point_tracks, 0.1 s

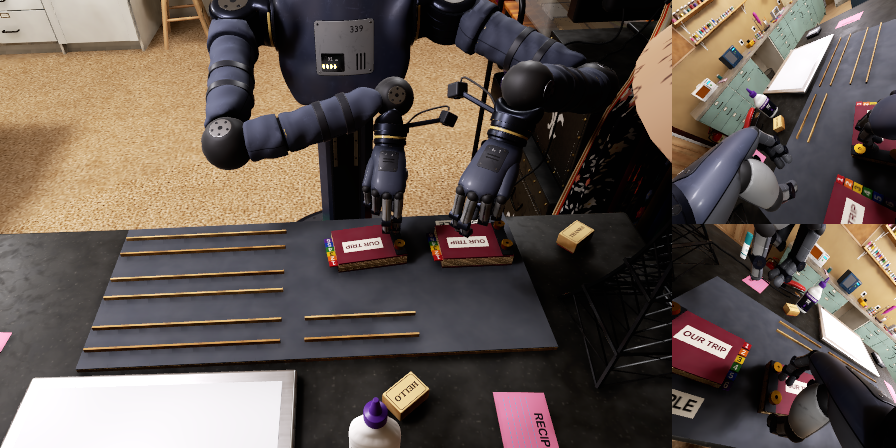R 109 -14 991, 4 73 68, -17 67 -72, 47, tips 15 16 124, 23 78 125, 6 78 125, -10 40 66, -22 40 59. L 216 -7 841, 3 74 67, 58 -56 59, 23, tips 15 -28 124, 23 -66 125, 6 -66 125, -10 -40 66, -22 -39 60. Base. Camera 1491, -4 -74 -68
0: (394.3, 164.8, 0.910)
1: (393.3, 204.3, 1.016)
2: (390.3, 227.5, 0.967)
3: (0.015, 0.016, 0.124)
4: (0.023, 0.078, 0.125)
5: (0.006, 0.078, 0.125)
6: (-0.010, 0.040, 0.066)
7: (-0.022, 0.040, 0.059)
10: (479.6, 158.2, 0.760)
11: (473.7, 211.6, 0.854)
12: (462.3, 226.5, 0.828)
13: (0.015, -0.028, 0.124)
14: (0.023, -0.066, 0.125)
15: (0.006, -0.066, 0.125)
16: (-0.010, -0.040, 0.066)
17: (-0.022, -0.039, 0.060)
base: (0.000, 0.000, 0.000)

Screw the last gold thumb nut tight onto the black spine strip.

0: (380.8, 162.5, 0.897)
1: (384.8, 202.4, 1.002)
2: (383.5, 226.2, 0.953)
7: (-0.022, 0.040, 0.060)
10: (479.5, 158.2, 0.760)
11: (473.7, 211.6, 0.854)
12: (462.2, 226.6, 0.828)
15: (0.006, -0.065, 0.126)
16: (-0.010, -0.040, 0.067)
17: (-0.021, -0.039, 0.060)
